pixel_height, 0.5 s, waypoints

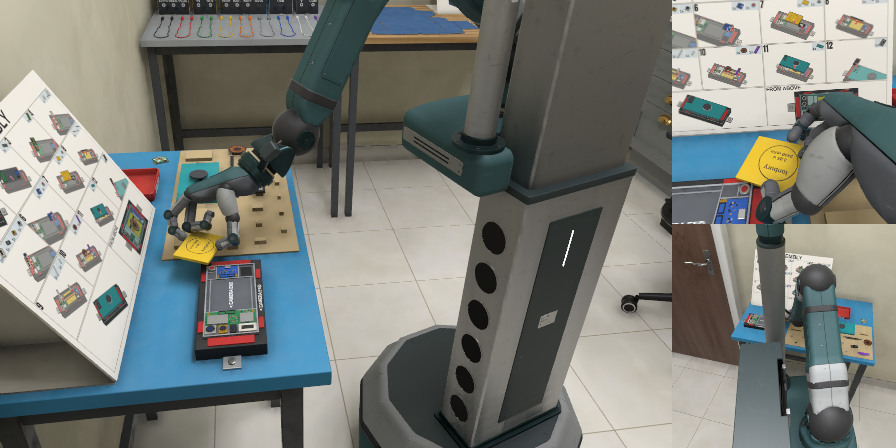R -199 498 733, -16 73 -66, -97 0 22, 33, tips 15 12 111, 16 76 107, 6 44 67. Base. Camera 542, 1 53 85, 100 -3 0

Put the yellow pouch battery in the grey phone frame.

R197245044500501500484t500503500i501497499 B598512641
